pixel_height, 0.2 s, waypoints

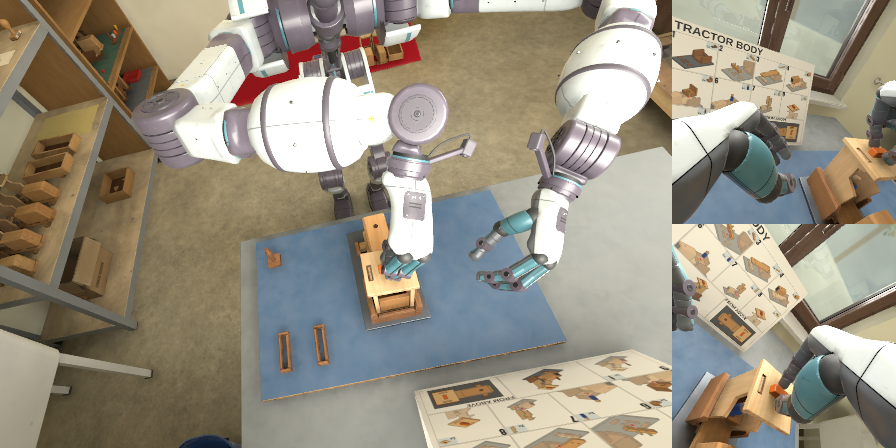R 1 559 253, -37 92 -10, 3 -9 -100, 3, tips 19 41 153, 24 72 155, 9 56 78. L 173 621 269, -76 64 -12, -16 0 99, 23, tips 21 -36 153, 30 -80 155, 6 -80 155. Base. Camera 771, -14 84 52, 99 17 0

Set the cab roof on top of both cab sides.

R389263213500500500501t500499500i500501500m500500500 L483263150500500500499t500500500i500501500m500500500 B500500500
